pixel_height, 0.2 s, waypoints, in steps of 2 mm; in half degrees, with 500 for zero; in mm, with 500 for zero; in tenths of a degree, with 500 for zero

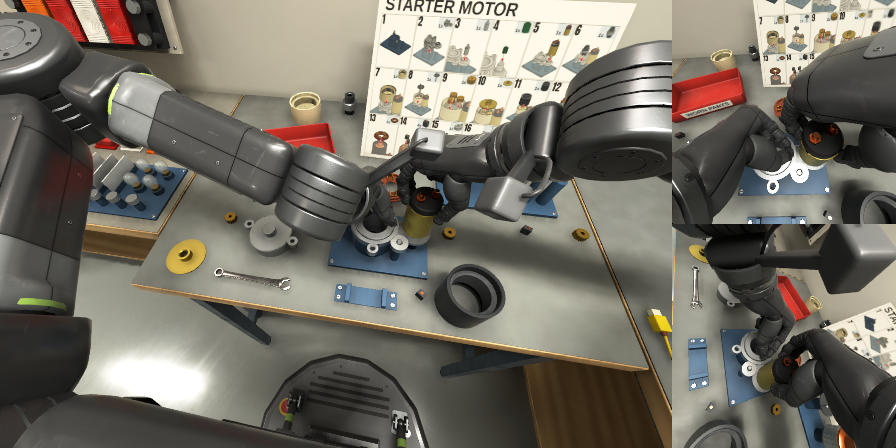R 122 317 236, 0 100 0, -64 0 77, 39, tips 14 19 124, 23 73 125, 4 73 125, -10 42 56, -22 42 51. L 80 364 251, 51 86 -6, 13 -14 -98, 0, tips 15 -38 124, 17 -52 124, 6 -43 74, -10 -40 66, -21 -39 60. Base. Camera 1266, -2 84 54, 100 3 0

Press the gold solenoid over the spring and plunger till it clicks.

R424203476500500500485t507552474i498472490m501473488r499500501l500500500 L387222443497500502500t500496499i499493501m500500500r500500500l500500500 B500500500
